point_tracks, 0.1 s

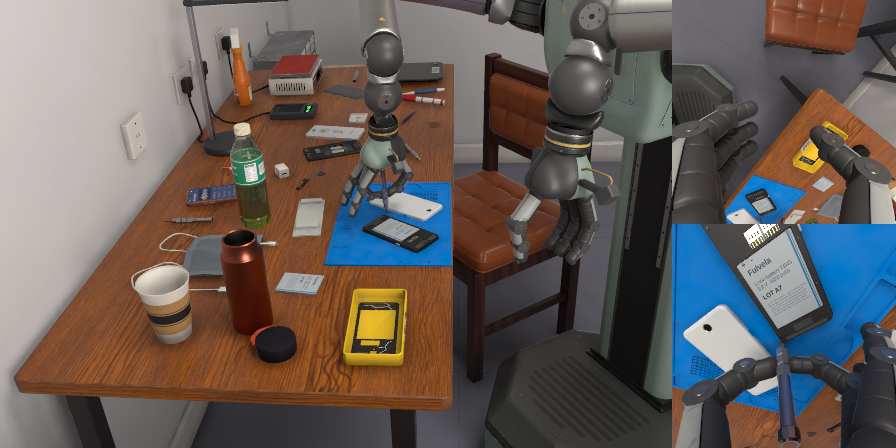R 101 -57 1523, 5 82 57, -93 24 -26, 5, tips 0 -13 129, 23 81 144, 0 10 131, -23 81 144. L 289 34 1012, -8 90 42, -91 10 -40, 52, tips 0 36 145, 23 -34 146, 0 -34 146, -23 -34 146. Base. Camera 770, -8 -87 -49
0: (382.4, 145.4, 1.455)
1: (388.7, 194.4, 1.526)
2: (377.8, 197.2, 1.519)
3: (0.000, -0.013, 0.129)
4: (0.023, 0.081, 0.144)
5: (0.000, 0.010, 0.131)
6: (-0.023, 0.081, 0.144)
10: (560.0, 167.3, 0.962)
11: (520.6, 250.5, 0.998)
12: (561.9, 244.5, 1.027)
13: (0.000, 0.036, 0.145)
14: (0.023, -0.034, 0.146)
15: (0.000, -0.034, 0.146)
16: (-0.023, -0.034, 0.146)
base: (0.000, 0.000, 0.000)

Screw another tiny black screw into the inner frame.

0: (382.1, 142.4, 1.452)
1: (387.1, 191.9, 1.523)
2: (378.5, 194.2, 1.517)
3: (0.000, 0.008, 0.114)
4: (0.023, 0.082, 0.144)
5: (0.000, -0.023, 0.098)
6: (-0.023, 0.082, 0.144)
10: (559.9, 167.4, 0.961)
11: (520.6, 250.6, 0.998)
12: (561.8, 244.6, 1.027)
15: (0.000, -0.034, 0.147)
16: (-0.023, -0.034, 0.147)
